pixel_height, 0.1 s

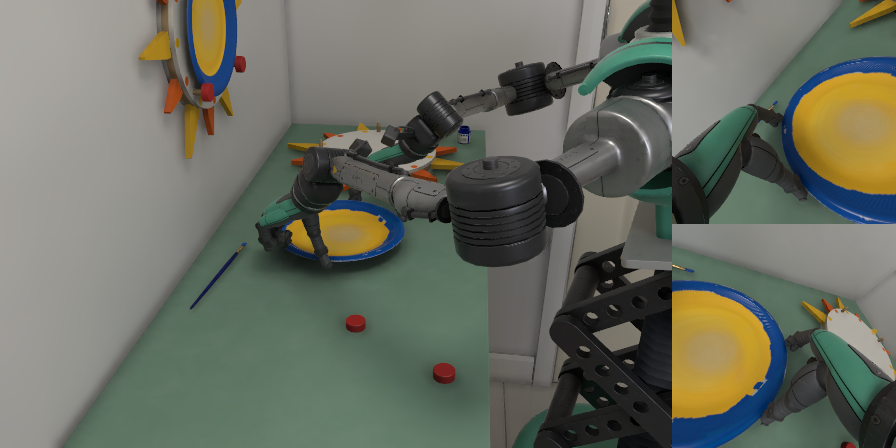R 63 572 1173, -9 99 -8, -70 0 72, 96, tips 14 -13 123, 23 106 124, 6 106 126, -10 40 66, -22 39 60. L -78 571 1008, 8 99 10, 81 0 -59, 96, tips 14 12 123, 23 -106 124, 7 -106 125, -9 -40 66, -21 -39 60. Base. Camera 603, -1 46 89, 100 3 0

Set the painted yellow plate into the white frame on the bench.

R376205031500500500500t505503501i501499500m500500499r500500500l500500499 L298250031500501500500t503500501i504499499m500500500r500500500l500500500 B500500500
